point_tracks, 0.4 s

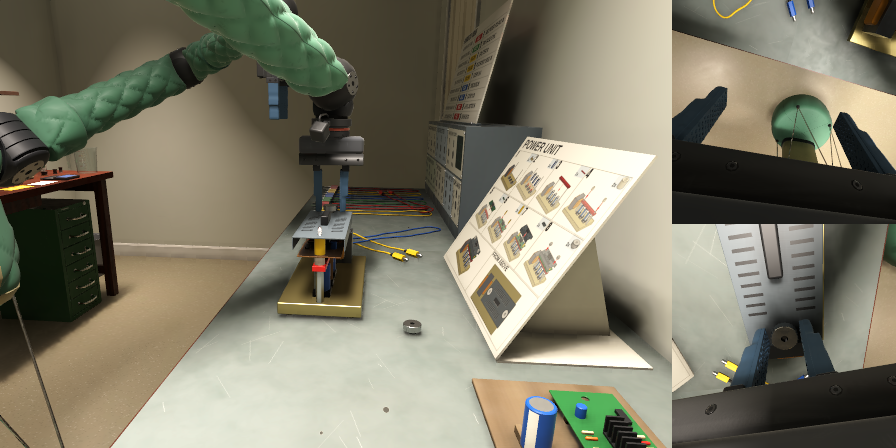R -9 -35 806, -1 97 24, -100 -1 -1, 32. L -128 -247 1000, -1 97 24, -4 24 -97, 110. Camera 1107, 1 -97 -24
0: (330.5, 135.9, 0.777)
1: (344.1, 203.6, 0.806)
2: (315.5, 203.3, 0.805)
10: (277.1, 56.2, 0.971)
11: (273.1, 112.9, 0.937)
12: (282.6, 112.8, 1.063)

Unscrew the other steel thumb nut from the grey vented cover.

0: (330.2, 136.2, 0.777)
1: (340.4, 203.8, 0.806)
2: (318.4, 203.6, 0.805)
10: (276.9, 56.1, 0.972)
11: (273.0, 112.8, 0.938)
12: (282.5, 112.7, 1.064)
